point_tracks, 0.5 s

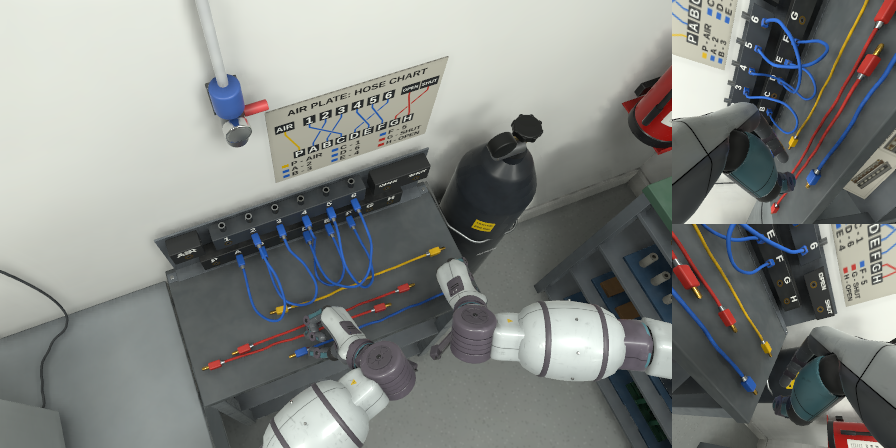R 302 133 1275, 50 7 86, -41 -86 31, 6, tips 21 39 153, 23 78 155, 9 54 93. L -51 256 1211, -59 43 68, 27 90 -33, 7, tips 22 -39 153, 23 -77 155, 8 -55 93. Base. Camera 2059, 2 -40 -92
0: (450.1, 282.0, 1.171)
1: (469.6, 286.2, 1.270)
2: (464.0, 275.9, 1.279)
3: (0.021, 0.039, 0.153)
4: (0.023, 0.078, 0.155)
5: (0.009, 0.054, 0.093)
10: (344.7, 323.7, 1.129)
11: (313.0, 346.6, 1.207)
12: (309.9, 334.5, 1.216)
13: (0.022, -0.039, 0.153)
14: (0.023, -0.077, 0.155)
15: (0.008, -0.055, 0.093)
base: (0.000, 0.000, 0.000)

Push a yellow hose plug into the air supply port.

0: (435.4, 262.3, 1.236)
1: (455.9, 268.9, 1.334)
2: (451.2, 259.0, 1.342)
5: (0.009, 0.054, 0.092)
10: (335.6, 302.0, 1.192)
11: (306.3, 325.6, 1.269)
12: (303.1, 314.4, 1.278)
13: (0.022, -0.038, 0.153)
15: (0.008, -0.054, 0.093)
